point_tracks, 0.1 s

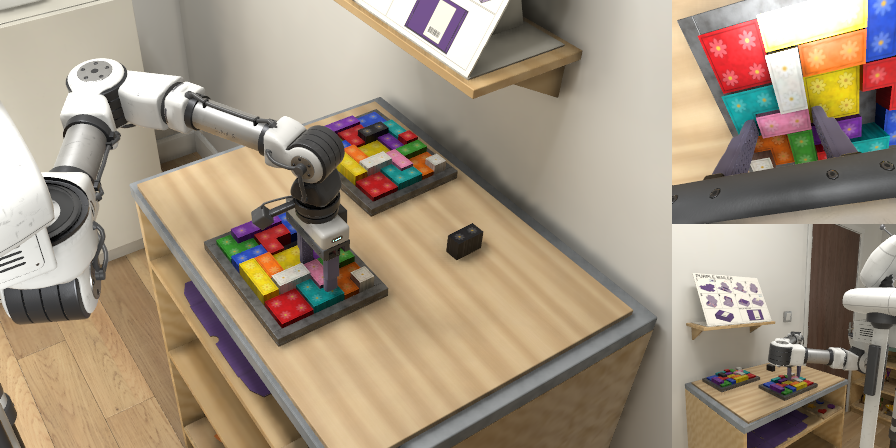R -28 71 1288, 0 75 66, -54 -55 64, 62. Base. Camera 953, 0 -76 -65
0: (315.8, 210.1, 1.210)
1: (331.1, 283.9, 1.262)
2: (304.0, 253.3, 1.315)
base: (0.000, 0.000, 0.000)

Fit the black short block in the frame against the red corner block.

0: (317.8, 200.9, 1.199)
1: (333.1, 275.6, 1.252)
2: (305.7, 245.1, 1.304)
